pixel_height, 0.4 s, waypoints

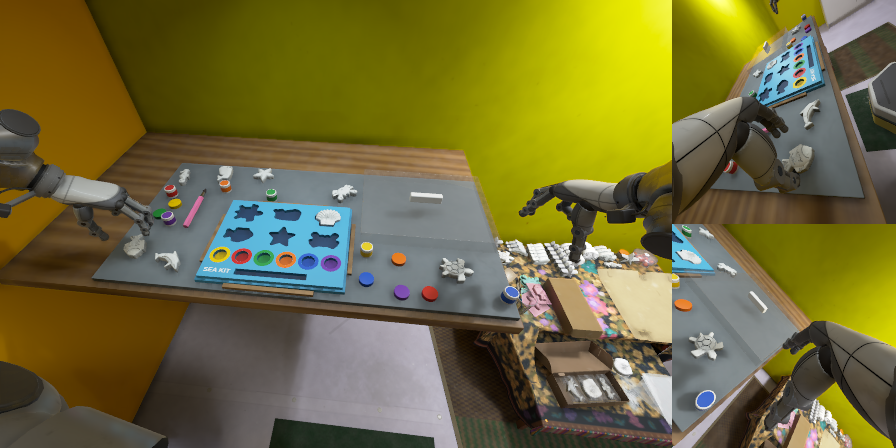R 413 435 409, 0 100 2, -23 -2 97, 104, tips 9 -10 133, 26 112 135, 6 113 135, -11 43 71. L -467 502 469, 2 100 1, -95 2 -31, 68, tips 12 -8 134, 25 -93 136, 7 -93 136, -11 -44 71. Base. Head 15 46. Camera 574, 0 71 70, 100 0 0

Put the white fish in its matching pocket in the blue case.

R548231139500500500500t500500500i500500500m500500500r500500500 L127236056500500500496t500496500i500501500m500504499r500500500
